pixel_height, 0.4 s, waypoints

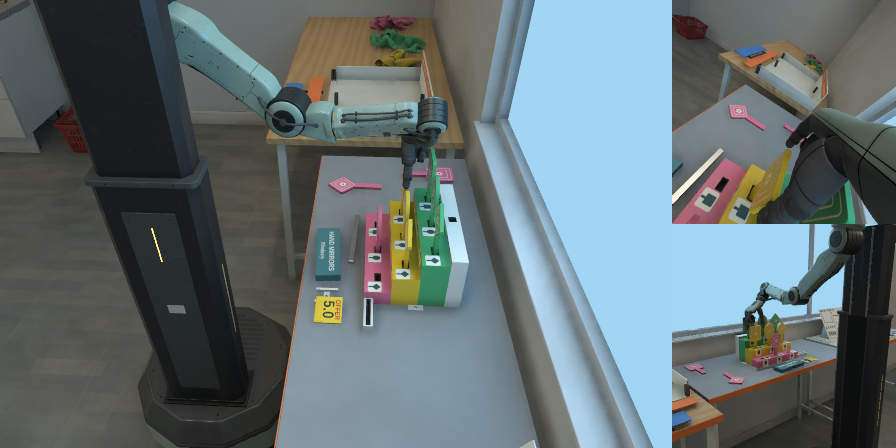R 187 756 1179, -9 100 1, 8 0 100, 68, tips 19 -3 149, 19 115 150, 8 52 90, -13 49 80. Base. Camera 994, 0 63 78, 100 1 0

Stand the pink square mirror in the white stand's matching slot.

R404169240500500500499t500501500i500500500m500500500r500500500 B500500500
